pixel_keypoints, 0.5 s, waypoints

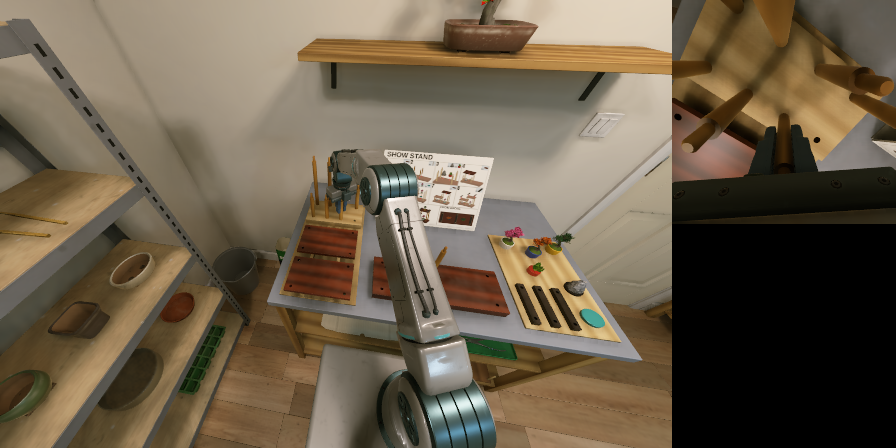R 21 -62 926, -1 68 73, 85 -38 36, 15. Base. Camera 720, 0 -69 -73

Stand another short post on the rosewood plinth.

R506431467503469473508467467
